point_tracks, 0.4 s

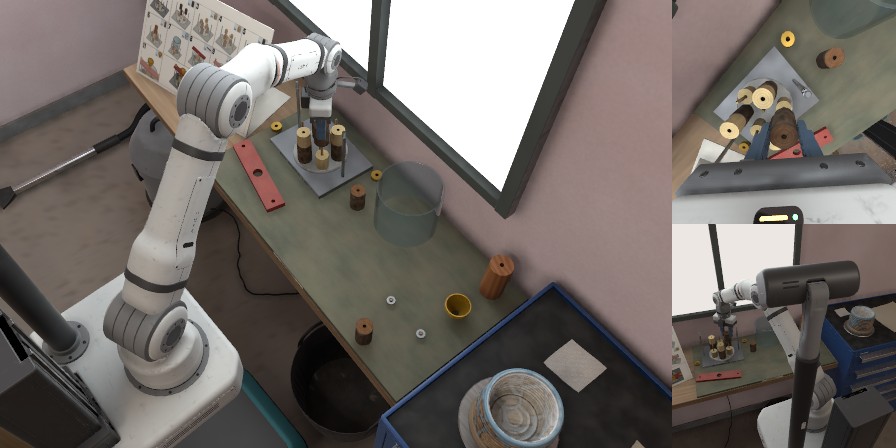R -33 -227 1472, -1 55 84, -4 84 -55, 37. Base. Camera 1285, 0 -55 -84
0: (320.4, 89.5, 1.372)
1: (321.4, 117.5, 1.488)
2: (320.3, 135.7, 1.457)
base: (0.000, 0.000, 0.000)

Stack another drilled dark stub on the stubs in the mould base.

0: (320.5, 99.9, 1.398)
1: (321.5, 127.4, 1.513)
2: (320.5, 143.8, 1.485)
